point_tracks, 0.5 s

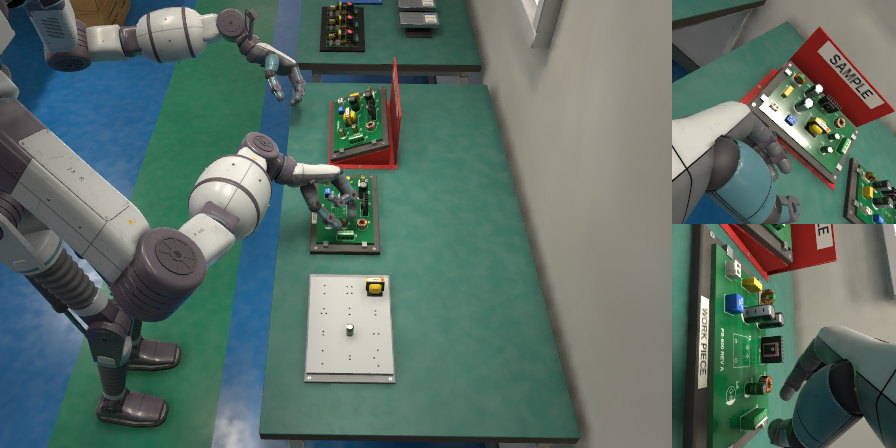R 17 -16 1453, 51 84 17, 75 -53 39, 13, tips 21 35 153, 23 82 154, 8 54 92. L -132 -353 1734, 23 92 -30, -79 0 -61, 30, tips 22 -33 153, 30 -83 154, 6 -83 154. Base. Camera 1122, 1 -69 -73
0: (315.6, 171.4, 1.433)
1: (337.1, 219.8, 1.447)
2: (347.8, 212.2, 1.460)
3: (0.021, 0.035, 0.153)
4: (0.023, 0.082, 0.154)
5: (0.008, 0.054, 0.092)
10: (278.1, 58.1, 1.771)
11: (279.4, 93.7, 1.719)
12: (294.5, 96.1, 1.750)
13: (0.022, -0.033, 0.153)
14: (0.030, -0.083, 0.154)
15: (0.006, -0.083, 0.154)
base: (0.000, 0.000, 0.000)

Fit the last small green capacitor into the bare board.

0: (321.9, 204.2, 1.368)
1: (338.5, 257.4, 1.368)
2: (351.4, 251.0, 1.377)
3: (0.021, 0.034, 0.153)
10: (278.1, 58.0, 1.770)
11: (279.3, 93.7, 1.718)
12: (294.6, 96.0, 1.749)
13: (0.021, -0.033, 0.153)
14: (0.030, -0.083, 0.155)
15: (0.006, -0.084, 0.154)
